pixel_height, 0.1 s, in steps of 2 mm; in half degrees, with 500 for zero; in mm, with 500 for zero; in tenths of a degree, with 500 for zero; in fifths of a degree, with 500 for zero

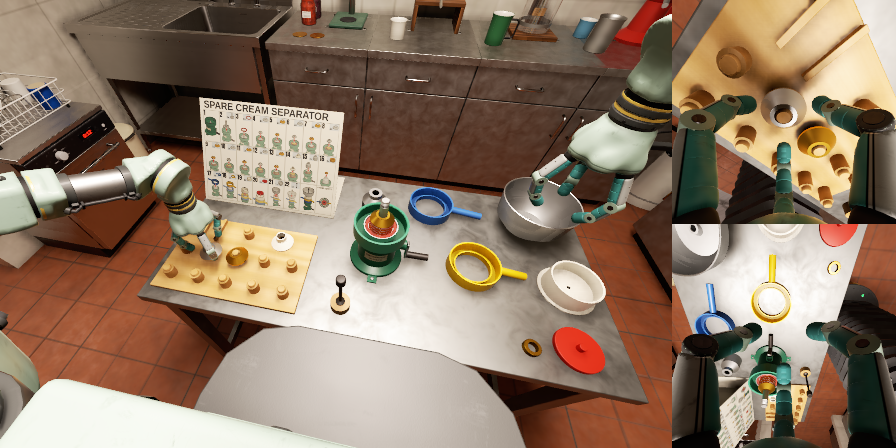R 383 343 336, 0 100 0, -61 0 -79, 54, tips 0 -35 147, 30 17 147, -30 17 146. L -334 598 426, 0 100 0, 38 0 92, 66, tips 0 41 146, 35 -20 147, -36 -21 147. Base. Head 11 50. Camera 1413, 0 77 64, 100 0 0

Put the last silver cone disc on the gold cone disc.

R561200535500500500501t500500500i500500500m500500500 L209248398500500500501t500500500i500500500m499500500 B500500500
